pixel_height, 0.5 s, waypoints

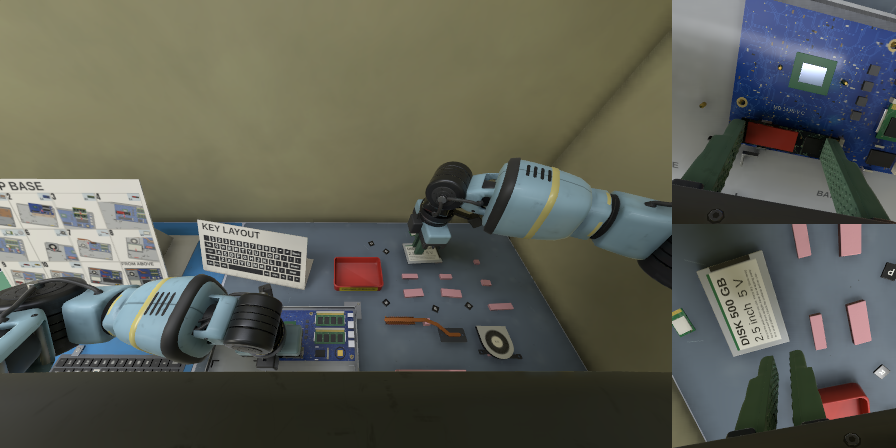R 214 493 330, 0 100 0, -1 0 -100, 12. L -121 563 102, 0 100 0, 100 0 -1, 64. Base. Head 0 50. Camera 585, 0 77 64, 100 0 0

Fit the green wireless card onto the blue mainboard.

R417246092 L278348048500500500500 B500500500 E500500
